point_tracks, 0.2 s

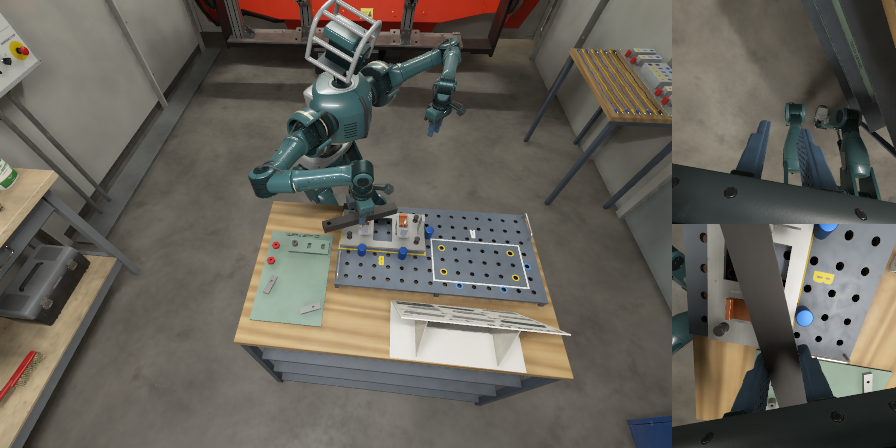R 81 -24 1086, 2 57 82, 30 78 -55, 30. L 408 -387 1341, 3 57 82, -76 54 -35, 30. Base. Camera 1915, -3 -57 -82
0: (360.5, 192.7, 0.988)
1: (356.5, 210.2, 1.100)
2: (361.5, 221.5, 1.072)
10: (439.3, 105.4, 1.243)
11: (428.6, 133.1, 1.332)
12: (436.4, 127.9, 1.350)
base: (0.000, 0.000, 0.000)

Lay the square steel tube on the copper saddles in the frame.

0: (375.9, 185.0, 1.004)
1: (372.6, 206.3, 1.108)
2: (373.5, 210.9, 1.096)
10: (439.4, 105.3, 1.243)
11: (428.6, 133.0, 1.332)
12: (436.4, 127.8, 1.350)
